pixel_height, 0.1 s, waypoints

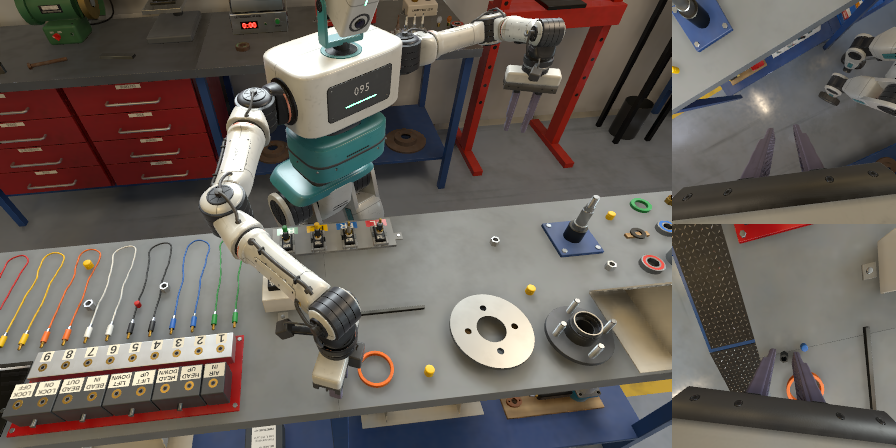R -17 777 308, 0 100 0, 27 0 96, 30. L 494 655 986, 0 100 0, -97 0 25, 34. Base. Camera 797, -2 73 68, 100 3 0

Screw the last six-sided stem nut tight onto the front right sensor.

R338381019500500500470 L514125142500500500499 B500500500
